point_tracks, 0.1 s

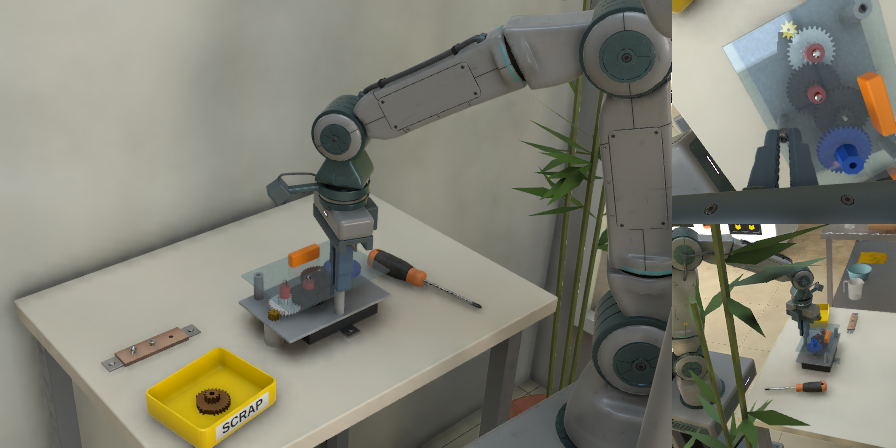R 6 75 1235, -2 87 49, -33 -47 82, 8. Camera 1617, 2 -87 -49
0: (341.8, 200.2, 1.176)
1: (343.0, 282.6, 1.223)
2: (336.3, 272.1, 1.246)

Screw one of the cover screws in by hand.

0: (341.2, 200.1, 1.177)
1: (337.6, 281.1, 1.226)
2: (340.0, 273.4, 1.244)
